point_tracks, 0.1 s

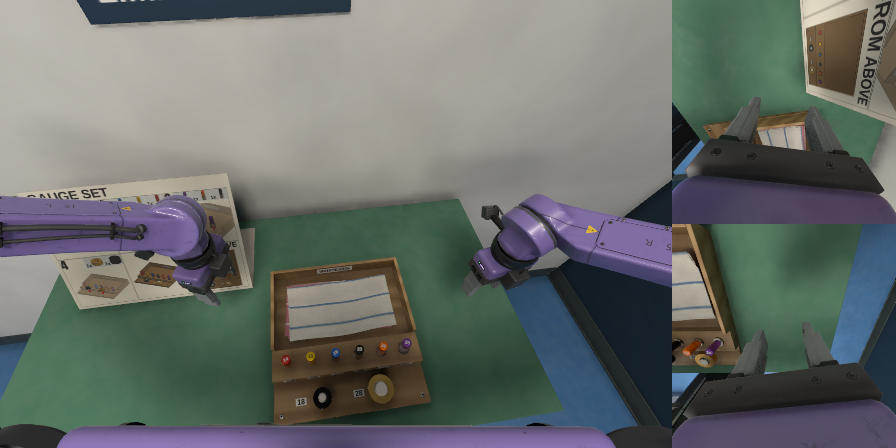R 300 125 607, 0 59 81, 95 -24 18, 50. L -240 125 607, 0 59 81, 21 -79 58, 64. Base. Head 0 54. Camera 711, 0 -59 -81
0: (507.5, 253.9, 0.510)
1: (465.2, 287.9, 0.601)
2: (494.5, 278.5, 0.613)
10: (196.8, 253.9, 0.510)
11: (227.6, 265.5, 0.631)
12: (209.7, 302.2, 0.583)
base: (0.000, 0.000, 0.000)
head: (0.002, 0.941)

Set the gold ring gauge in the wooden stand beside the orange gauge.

done
